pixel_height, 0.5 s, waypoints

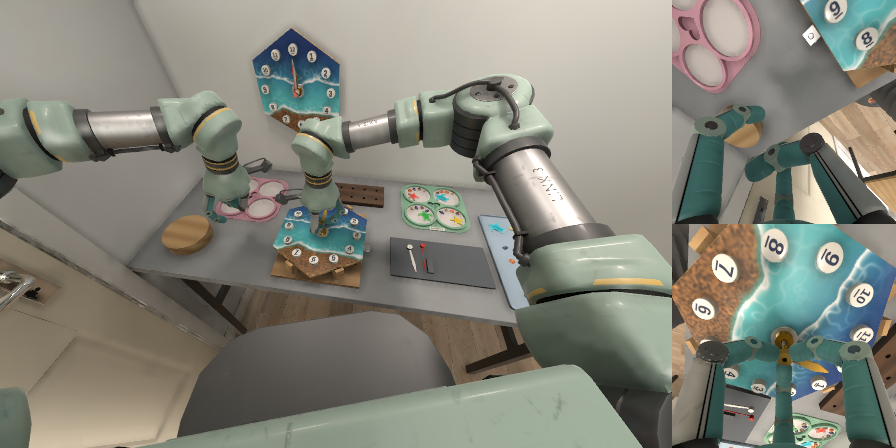R -38 466 398, 0 100 0, 26 0 96, 12, tips 0 -14 132, 13 7 132, -12 7 132. L -247 404 383, -18 98 7, 91 19 -36, 46, tips 0 -29 102, 28 -16 147, -28 -16 147. Base. Camera 555, 0 76 65, 100 0 0

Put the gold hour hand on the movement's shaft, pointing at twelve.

R321226078500500500488t500503498i496498497m505498497 L235212151500501500501t500500500i500500500m500499500 B500500500
